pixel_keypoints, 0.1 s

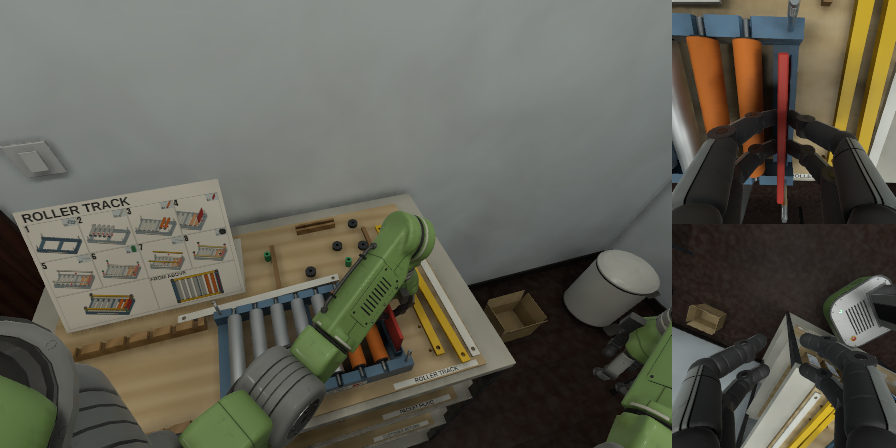R 512 264 605, 0 68 73, -72 51 -48, 34, tips 18 -25 147, 18 24 146, -18 24 146, -18 -24 146. L 117 188 749, -1 66 75, 96 -20 18, 2, tips 18 7 146, 18 -11 146, -18 -11 145, -18 7 146. Base. Head 14 47. Camera 1647, 0 -68 -73

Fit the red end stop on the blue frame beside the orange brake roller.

R824671501781698501772730501i500500500m500500500r500500500 L558580504554621503547623504t500479488i500529483m500530483r500471482 B500500500
